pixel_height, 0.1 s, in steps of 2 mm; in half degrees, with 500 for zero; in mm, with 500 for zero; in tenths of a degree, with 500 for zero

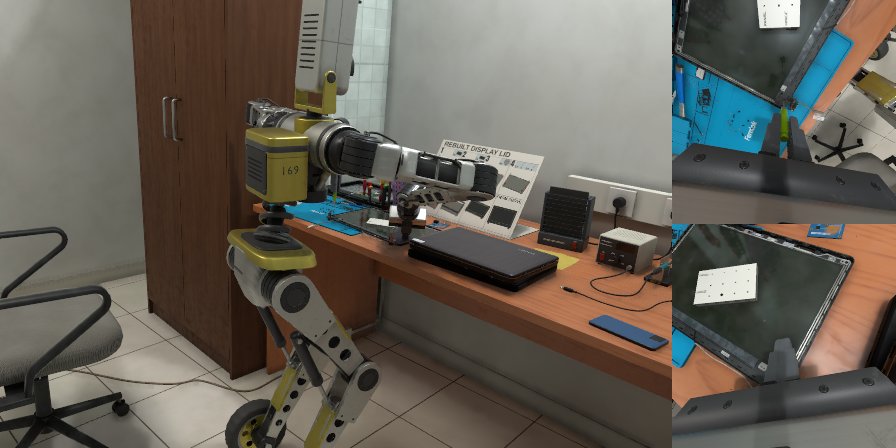R 245 548 1725, 7 78 62, 99 2 -14, 0. L 17 447 1907, -2 100 1, -52 0 -85, 10. Base. Camera 1320, 1 29 96, 100 -4 0

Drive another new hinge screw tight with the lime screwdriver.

R404234385500500500500 L335187436500500500490 B500500500
